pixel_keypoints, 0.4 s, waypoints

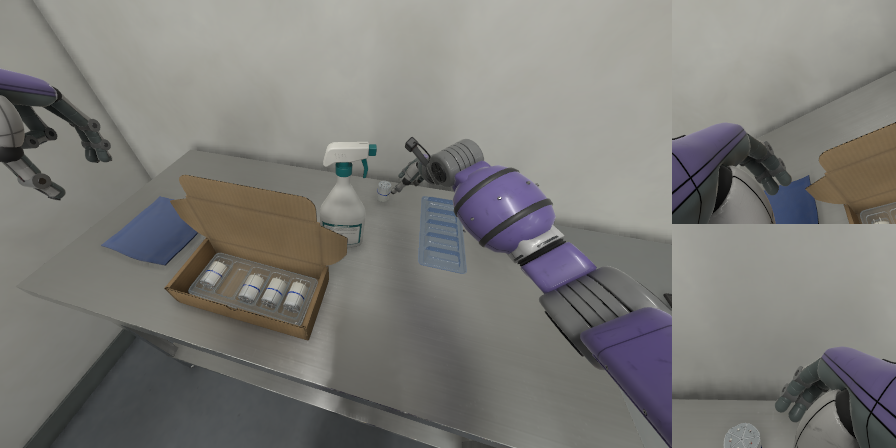R 173 -111 671, -45 39 81, 52 -62 59, 52, tips 15 13 125, 24 80 125, 6 80 126, -10 40 66. L -320 -68 306, 0 68 73, 0 73 -68, 59, tips 15 -9 124, 23 -83 125, 6 -84 125, -10 -40 66. Base. Head 0 47. Camera 497, 0 -68 -73

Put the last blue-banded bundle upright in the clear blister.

R579406560543455550555432553t500499500i500501500m500501500r500500500 L141244501t500499500i500500500m500500500r500500500
